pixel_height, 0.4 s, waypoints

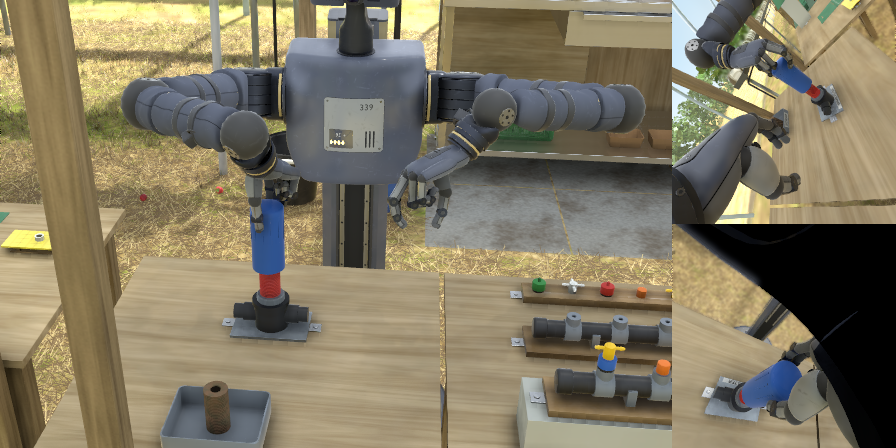R -115 698 1287, 0 100 1, 33 -1 94, 50, tips 15 13 124, 24 78 125, 5 78 125, -10 42 56, -22 42 51. L 145 695 1269, -8 96 -28, 98 13 17, 46, tips 15 -16 124, 24 -77 125, 6 -78 126, -10 -40 66, -21 -39 60. Base. Camera 930, 0 49 87, 100 0 0

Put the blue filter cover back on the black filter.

R267239183500482500486t502535491i498481496m500482495r500499501l500500500 L419219235500500500501t500500500i500500500m500499500r500500499l500500500 B500500500
